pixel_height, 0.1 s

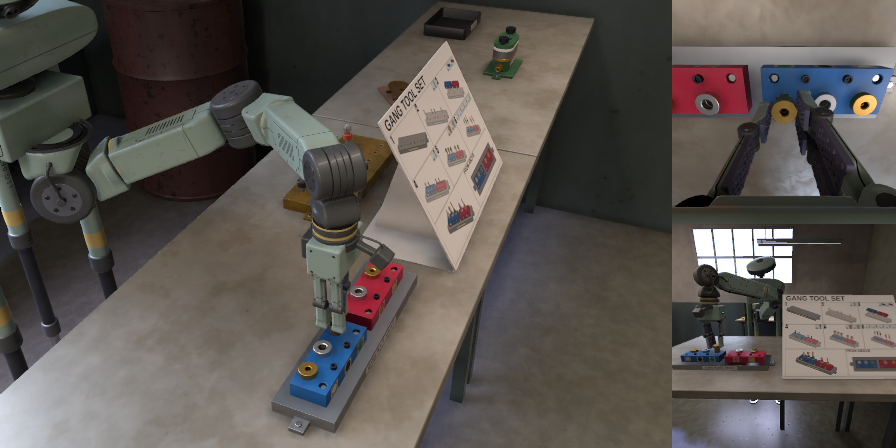R -8 679 760, 0 100 0, -41 0 -91, 26. Base. Camera 767, -1 56 83, 100 1 0

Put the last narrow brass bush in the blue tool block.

R335312085500500500474 B500500500
